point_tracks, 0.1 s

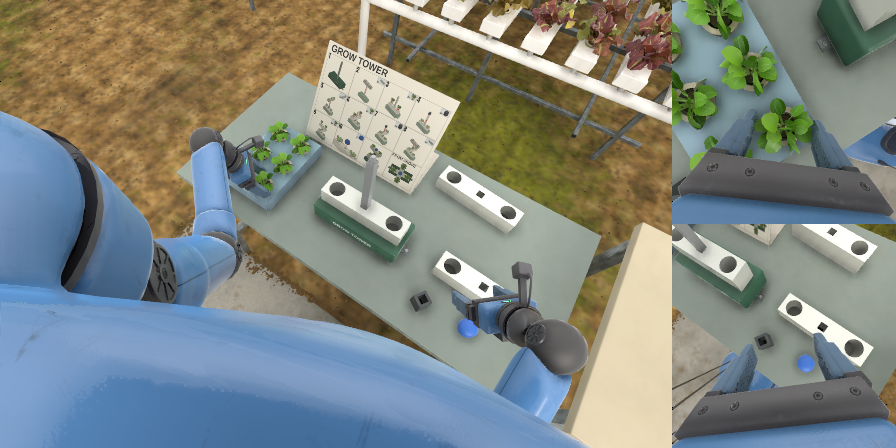R 297 151 690, -7 -10 99, 99 -12 6, 80. L -217 -124 973, 41 30 86, 25 87 -43, 74. Base. Camera 891, 0 -44 -90
0: (510.8, 317.1, 0.571)
1: (453.2, 298.2, 0.687)
2: (499.2, 291.8, 0.693)
10: (234.6, 162.4, 0.870)
11: (264.5, 194.3, 0.953)
12: (259.4, 168.3, 0.993)
base: (0.000, 0.000, 0.000)

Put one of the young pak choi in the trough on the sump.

0: (510.8, 317.2, 0.571)
1: (453.3, 298.2, 0.687)
2: (499.3, 291.9, 0.693)
10: (231.6, 155.8, 0.845)
11: (262.5, 189.0, 0.928)
12: (257.5, 162.9, 0.968)
base: (0.000, 0.000, 0.001)
